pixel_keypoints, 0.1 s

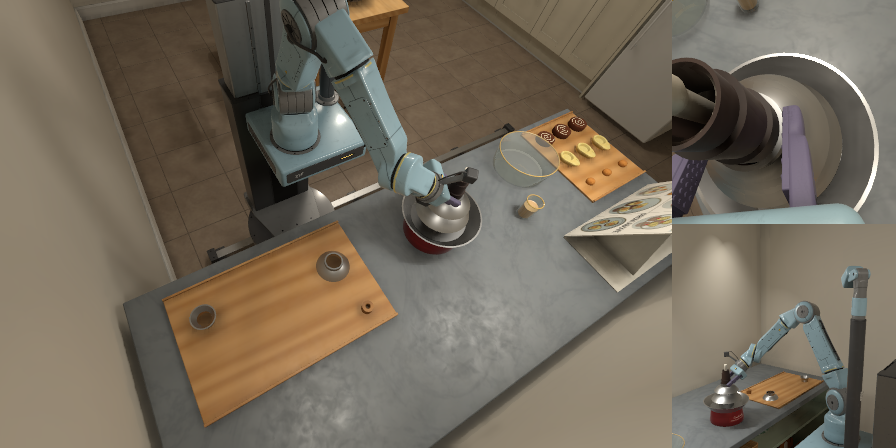R 280 -54 812, 77 27 58, 8 86 -50, 51. Base. Camera 831, 8 -51 -86

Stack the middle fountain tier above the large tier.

R585439501612442506621487497 B500500500
